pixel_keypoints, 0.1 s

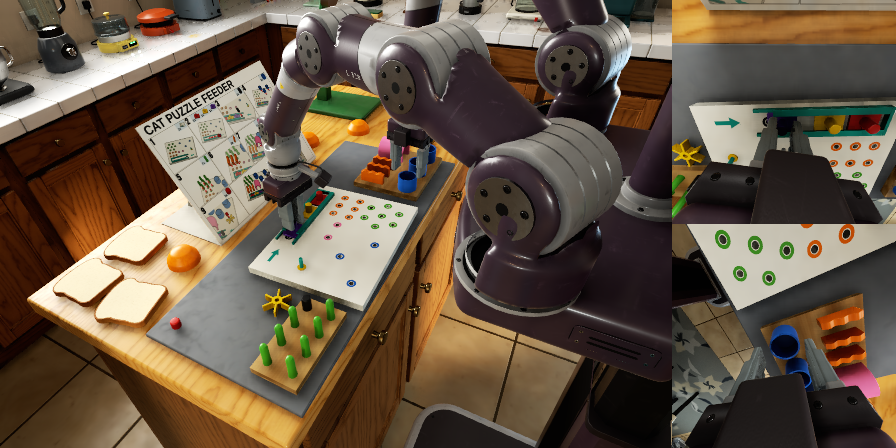R 174 -136 1033, 6 78 62, -79 -35 51, 57. L -94 -8 944, 5 77 63, 63 -52 58, 21. Base. Camera 640, -6 -77 -63

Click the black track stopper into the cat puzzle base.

R573345501 L453419511466481510453495510
